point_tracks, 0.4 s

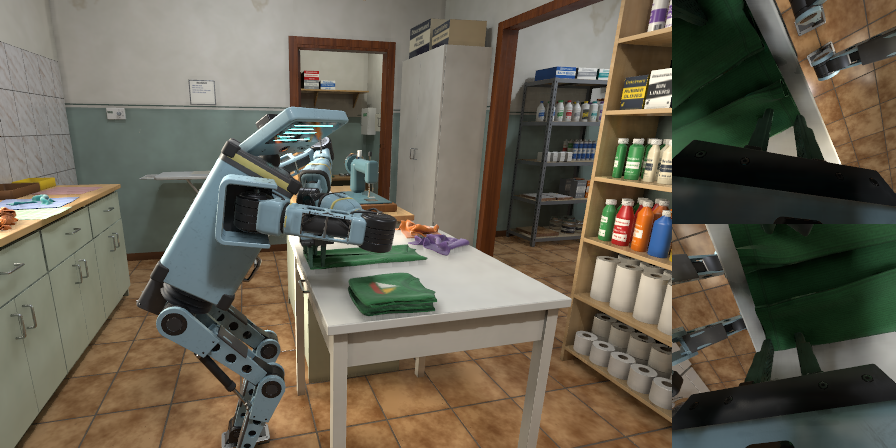R -66 135 1306, -1 97 25, 97 -5 23, 31. L -97 104 1435, 0 97 24, -89 -11 44, 30. Base. Camera 1291, 1 -97 -25
0: (315.6, 228.7, 1.277)
1: (308.4, 262.9, 1.300)
2: (322.9, 261.8, 1.312)
10: (308.6, 219.6, 1.406)
11: (303.6, 249.6, 1.446)
12: (314.9, 251.4, 1.424)
base: (0.000, 0.000, 0.000)

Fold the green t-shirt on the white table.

0: (315.9, 229.5, 1.277)
1: (308.7, 263.7, 1.300)
2: (323.1, 262.7, 1.312)
10: (308.6, 220.1, 1.407)
11: (303.6, 250.1, 1.447)
12: (315.0, 251.9, 1.425)
